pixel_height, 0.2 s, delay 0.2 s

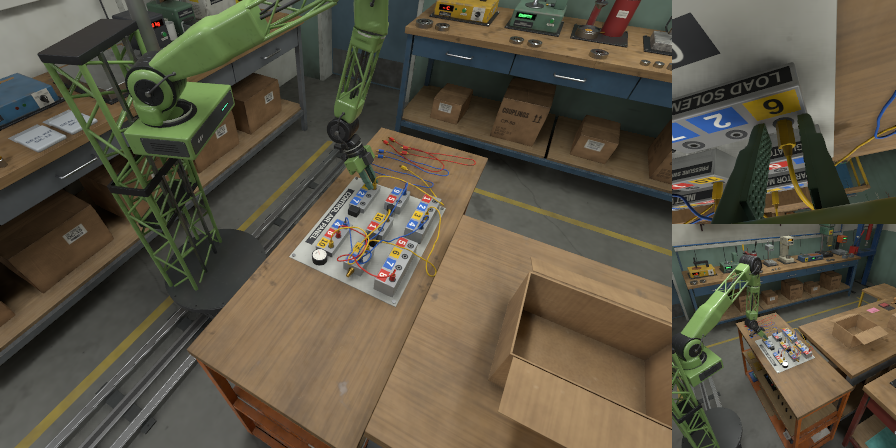R 133 848 981, 46 84 -29, 53 0 85, 26. Base. Camera 883, 0 73 68, 100 0 0

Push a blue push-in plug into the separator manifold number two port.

R369175075506501507500 B500500500
